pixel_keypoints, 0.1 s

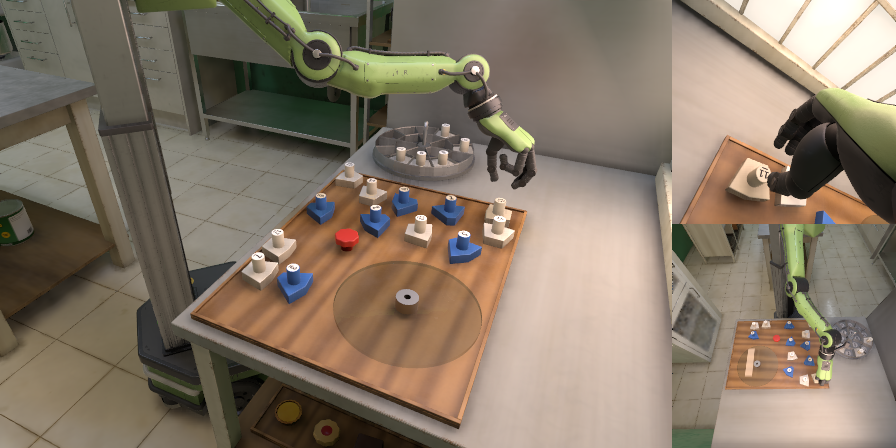R 345 -93 959, 0 85 52, 83 29 -47, 28, tips 15 25 124, 24 68 125, 7 69 125, -10 40 66. Base. Camera 568, -1 -83 -56

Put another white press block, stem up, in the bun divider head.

R679347500654427502681436499t500499500i500501500m500501500r500501500
